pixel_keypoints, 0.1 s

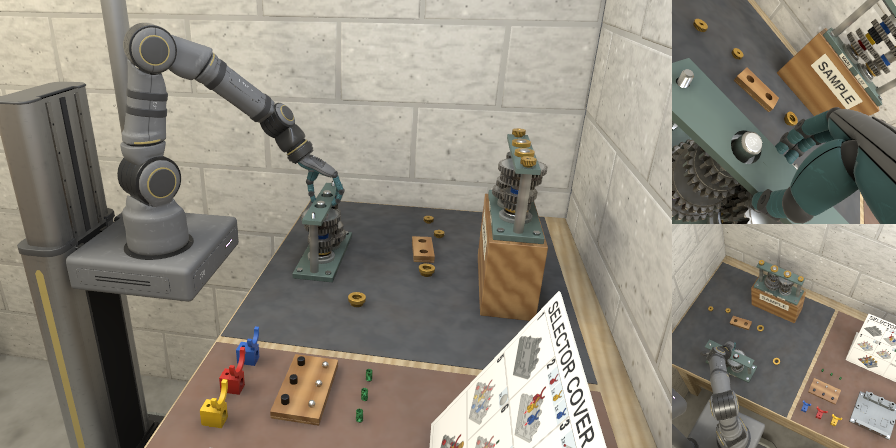R -28 -59 1355, -1 92 40, 98 9 -18, 38, tips 13 14 105, 19 64 105, 5 64 105. Base. Camera 1478, 0 -91 -41

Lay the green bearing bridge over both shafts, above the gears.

R487392501479462500496464502t504537486i499481495m499482494
